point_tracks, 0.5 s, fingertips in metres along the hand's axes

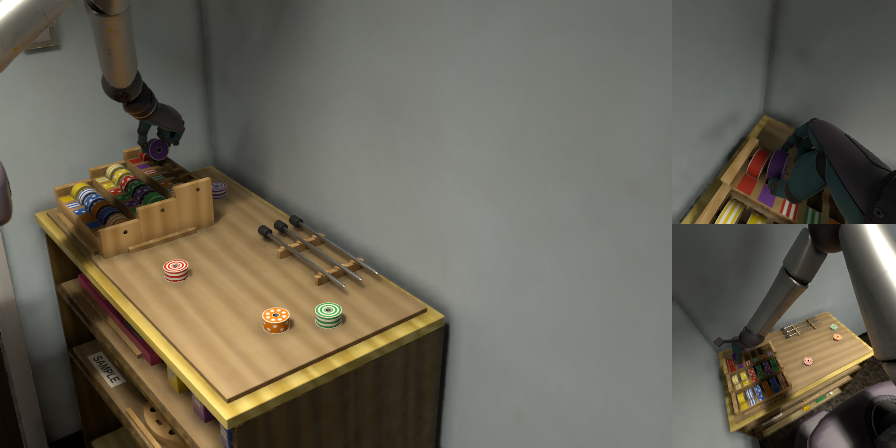R -392 -175 1722, -27 68 68, 75 -29 59, 26, tips 15 17 124, 15 73 125, 7 44 66, -10 41 59, -22 41 53. Base. Camera 784, 0 -89 -46
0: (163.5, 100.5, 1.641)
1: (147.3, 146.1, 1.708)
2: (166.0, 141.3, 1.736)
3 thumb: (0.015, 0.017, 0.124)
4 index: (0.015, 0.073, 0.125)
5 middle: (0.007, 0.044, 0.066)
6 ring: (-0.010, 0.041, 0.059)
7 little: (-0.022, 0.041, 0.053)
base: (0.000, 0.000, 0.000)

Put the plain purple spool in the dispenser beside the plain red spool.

0: (161.4, 104.1, 1.647)
1: (149.2, 149.1, 1.718)
2: (162.1, 145.7, 1.737)
3 thumb: (0.015, 0.024, 0.124)
4 index: (0.016, 0.066, 0.124)
6 ring: (-0.011, 0.042, 0.059)
7 little: (-0.021, 0.040, 0.054)
